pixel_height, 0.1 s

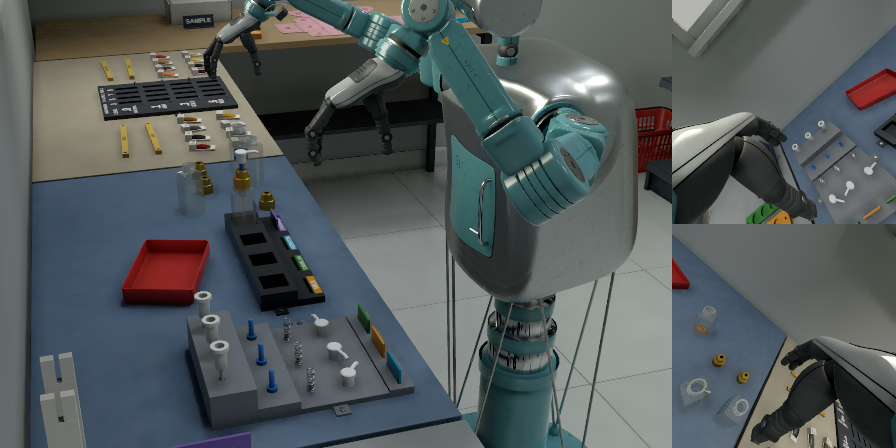R -239 591 2057, 0 100 0, -98 0 -21, 92, tips 15 -7 124, 24 97 126, 6 101 125. L 22 467 1216, 0 100 0, 96 0 29, 92, tips 15 7 124, 23 -97 126, 6 -101 125. Base. Camera 839, 0 43 90, 100 0 0

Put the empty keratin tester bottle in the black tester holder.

R234075238500500500476t500514500i500489500m500488500 L337161356500500500476t500486500i501511500m500512500 B500500500
